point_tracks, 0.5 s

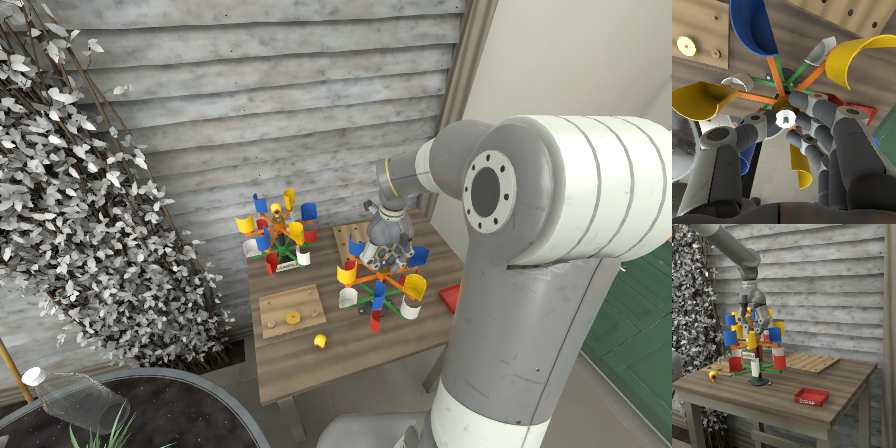R 132 104 777, 0 74 67, 89 -32 34, 24, tips 0 -22 175, 30 15 176, 0 25 178, -30 15 176. Base. Camera 842, 0 -74 -68
0: (387.8, 229.4, 0.696)
1: (375.8, 263.5, 0.769)
2: (388.9, 257.7, 0.784)
3: (0.000, -0.022, 0.175)
4: (0.030, 0.015, 0.176)
5: (0.000, 0.025, 0.178)
6: (-0.030, 0.015, 0.176)
base: (0.000, 0.000, 0.000)

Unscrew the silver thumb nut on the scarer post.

0: (388.8, 229.2, 0.696)
1: (383.2, 264.5, 0.766)
2: (382.9, 256.3, 0.788)
3: (0.000, -0.019, 0.175)
4: (0.030, 0.018, 0.177)
5: (0.000, 0.020, 0.177)
6: (-0.030, 0.019, 0.177)
